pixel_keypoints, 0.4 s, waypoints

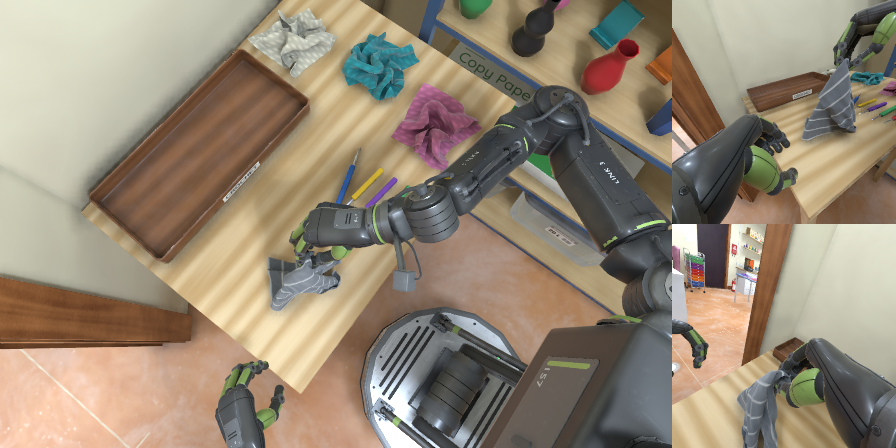R -43 58 748, -39 49 78, -91 -34 -24, 0, tips 16 43 122, 21 56 125, 4 54 124, -12 51 122, -28 53 109. L -114 268 785, 31 -23 92, 63 78 -2, 32, tips 15 -23 124, 21 -70 125, 4 -71 125, -13 -71 122, -28 -73 109. Base. Camera 933, 1 -25 -97

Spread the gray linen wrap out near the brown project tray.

R492478412467540422454534421t501508497i499493498m500499500r500500500l500501500 L377797479432746475410707477t500501500i500499500m500499500r500500500l500499500 B500500500
